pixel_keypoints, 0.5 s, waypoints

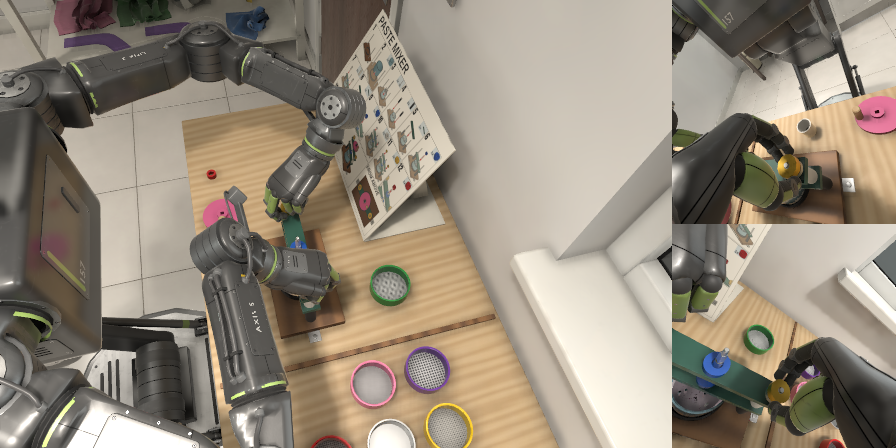R -48 106 822, 1 52 85, 99 -15 7, 25, tips 15 27 124, 24 67 125, 6 67 125, -10 42 56, -22 42 51. L -88 -35 909, -5 55 83, 75 -53 39, 25, tips 17 -27 124, 24 -68 125, 6 -67 125, -10 -41 57, -22 -41 52. Base. Camera 916, 2 -53 -85

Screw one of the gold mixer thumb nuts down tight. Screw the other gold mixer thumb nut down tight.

R468544499461612487480573513t500494500i500506500m500506500r500499506l500498505 L448408501453453508451490492t499506500i500495500m500493500r500502508l501500505 B500500500
